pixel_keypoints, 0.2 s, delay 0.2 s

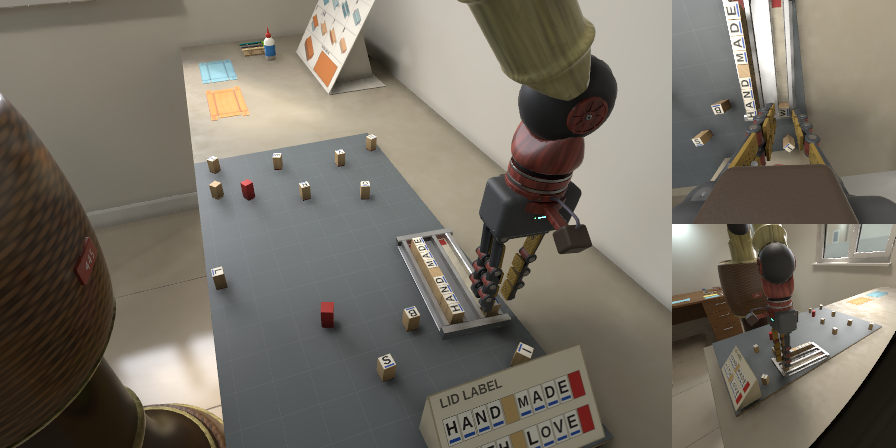R 225 90 571, 2 76 65, 98 -14 13, 28. Camera 522, -2 -76 -65

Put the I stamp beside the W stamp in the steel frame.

R693469443649570468686581433
